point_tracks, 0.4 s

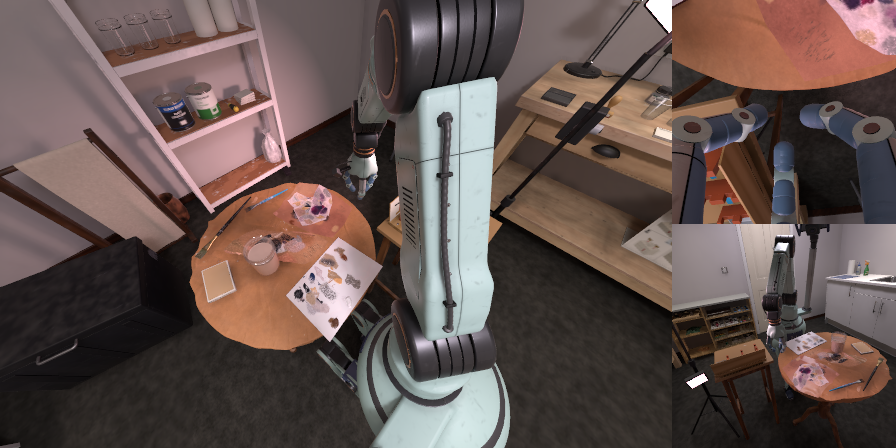R 79 -112 747, 1 60 80, -1 -80 60, 31, tips 0 -24 147, 20 12 146, -20 12 147. Base. Head -45 55. Camera 665, 0 -57 -82
0: (361.7, 159.7, 0.652)
1: (359.2, 195.0, 0.732)
2: (358.0, 184.2, 0.763)
3: (0.000, -0.024, 0.147)
4: (0.020, 0.012, 0.146)
5: (-0.020, 0.012, 0.147)
base: (0.000, 0.000, 0.000)
head: (-0.785, 0.961)

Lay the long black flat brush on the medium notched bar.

0: (323.2, 166.6, 0.641)
1: (327.1, 201.2, 0.723)
2: (323.1, 190.2, 0.753)
4: (0.020, 0.012, 0.147)
5: (-0.021, 0.012, 0.147)
head: (-0.783, 0.961)
